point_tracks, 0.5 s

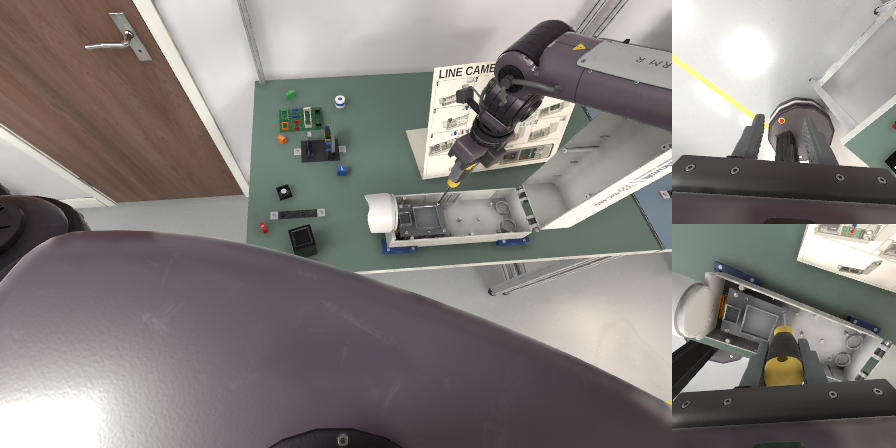R 284 -118 657, 0 41 91, 86 -46 21, 31. L -485 61 570, 0 41 91, 76 -59 27, 44. Base. Head 20 66. Camera 1601, 0 -41 -91
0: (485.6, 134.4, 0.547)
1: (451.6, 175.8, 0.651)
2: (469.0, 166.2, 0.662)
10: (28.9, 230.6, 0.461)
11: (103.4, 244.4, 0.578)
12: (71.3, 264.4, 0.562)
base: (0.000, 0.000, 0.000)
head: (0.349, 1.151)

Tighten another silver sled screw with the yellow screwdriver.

0: (483.6, 135.6, 0.550)
1: (454.8, 169.7, 0.662)
2: (462.9, 173.9, 0.657)
10: (29.1, 230.3, 0.461)
11: (103.5, 244.2, 0.579)
12: (71.4, 264.1, 0.562)
